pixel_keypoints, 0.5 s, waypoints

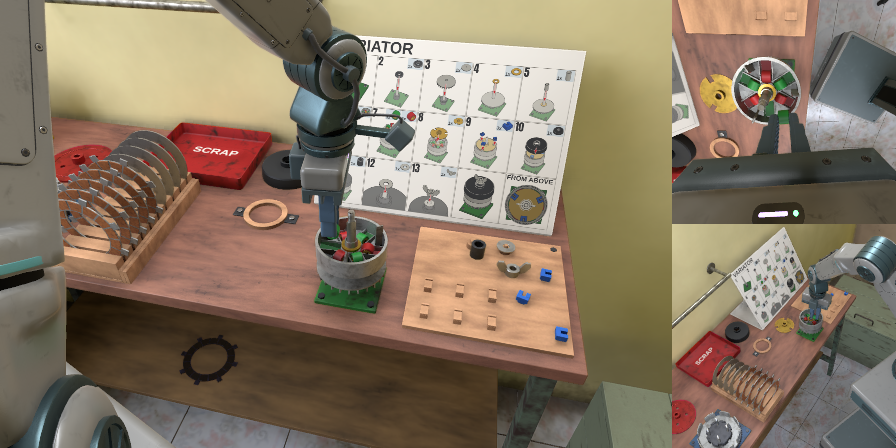R -8 -2 686, 2 77 64, -13 64 -76, 13. Camera 578, -2 -77 -64

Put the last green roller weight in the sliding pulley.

R490373538494476530490494538
